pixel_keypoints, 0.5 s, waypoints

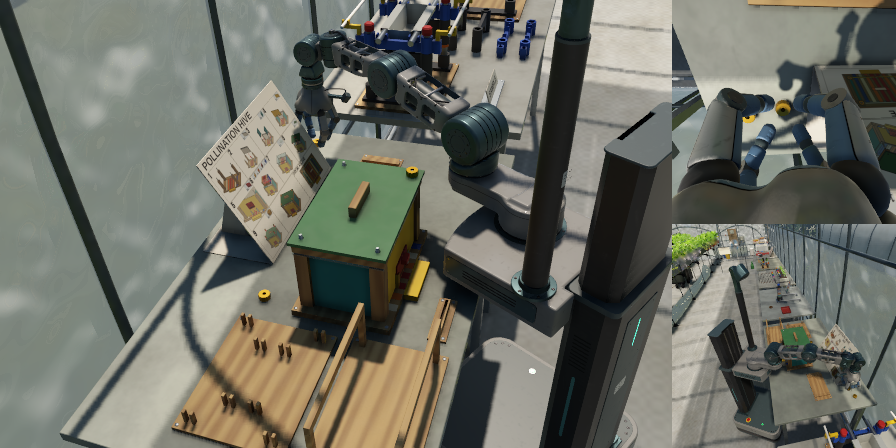R -56 -250 1934, 5 82 57, -90 29 -33, 42, tips 0 -30 158, 30 0 158, 0 31 157, -30 0 158. Base. Camera 1061, -7 -78 -62

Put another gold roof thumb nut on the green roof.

R476321507486375507471383506t500500500i499500500m500499500r501500500 B500500500
